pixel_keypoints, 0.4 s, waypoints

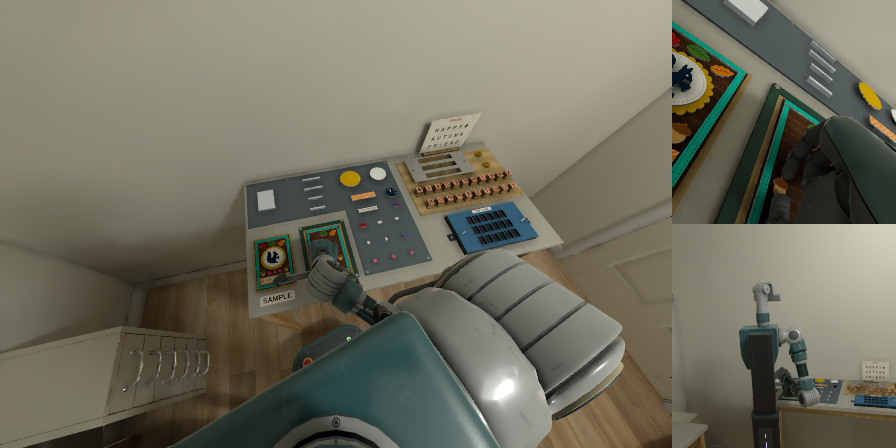R -51 117 697, 0 46 89, -13 -88 45, 7, tips 18 29 106, 19 60 108, 6 43 68, -10 41 60, -22 40 55. Base. Head -28 60. Camera 667, 0 -49 -87

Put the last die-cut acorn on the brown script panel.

R480534497483563494482546500t500498500i500502500m500499500r500500500l500500500 B500500500
